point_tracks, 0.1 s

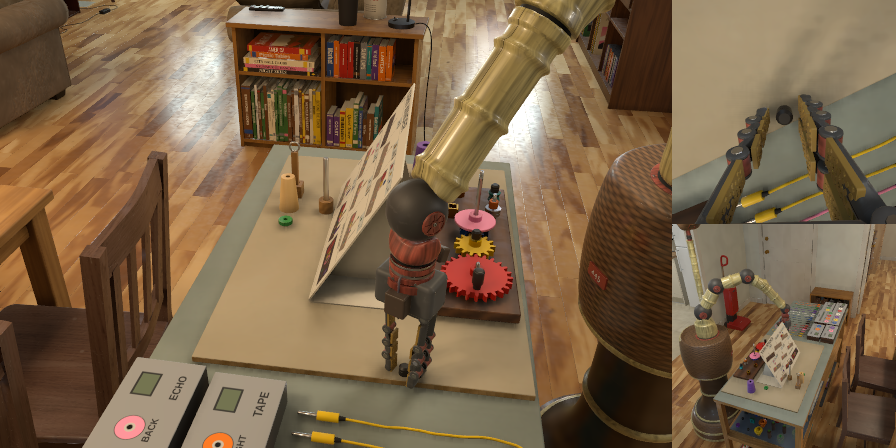R 105 216 1002, 0 84 54, 83 30 -47, 32. Base. Camera 751, 0 -85 -53
0: (408.1, 302.2, 0.938)
1: (388.7, 356.1, 1.014)
2: (418.0, 369.7, 0.990)
base: (0.000, 0.000, 0.000)

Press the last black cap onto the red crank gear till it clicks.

0: (408.4, 301.3, 0.938)
1: (388.9, 355.4, 1.014)
2: (418.3, 369.0, 0.989)
